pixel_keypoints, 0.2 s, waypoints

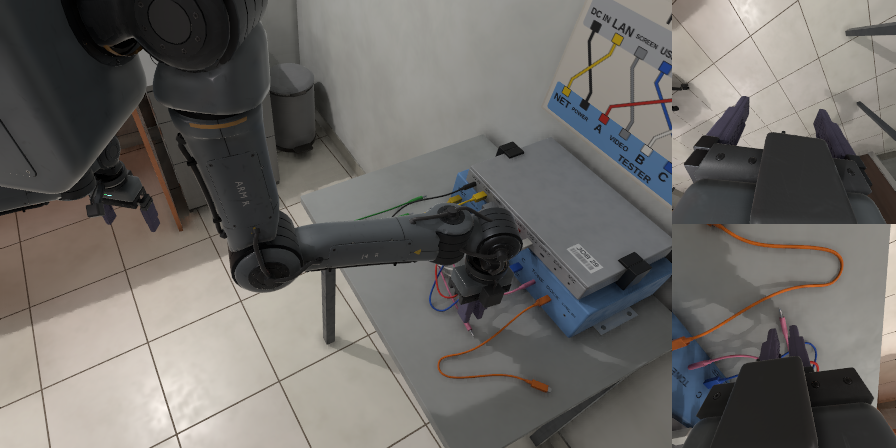R 254 166 876, 2 71 70, -95 22 -20, 17. L -450 -8 1022, -1 64 77, 98 15 -12, 94. Base. Camera 1604, 1 -64 -77

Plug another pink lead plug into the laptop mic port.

R641580523637634521621642521 L277436500
